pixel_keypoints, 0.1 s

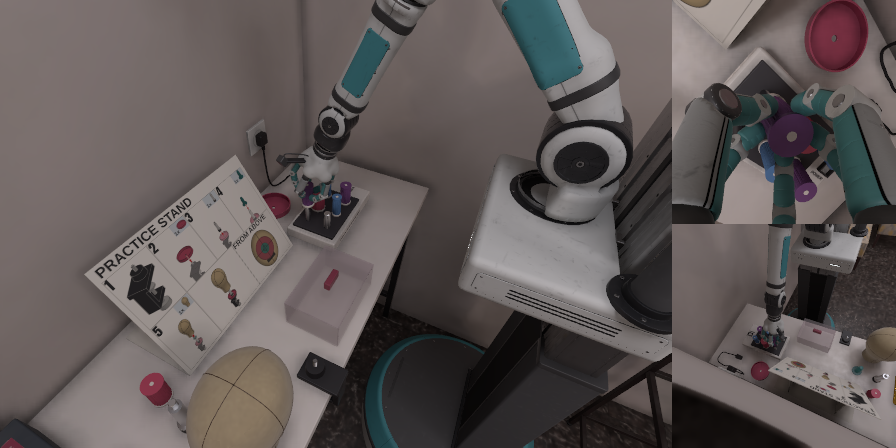R -77 -93 959, -33 53 78, 54 -57 62, 29, tips 0 -22 146, 22 -7 146, 14 19 146, -14 19 147, -23 -8 147. Base. Camera 772, 3 -71 -70

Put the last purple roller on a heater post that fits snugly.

R485404502467452507475442498t500511495i487504494m492489493r510487491l515504492 B500500500
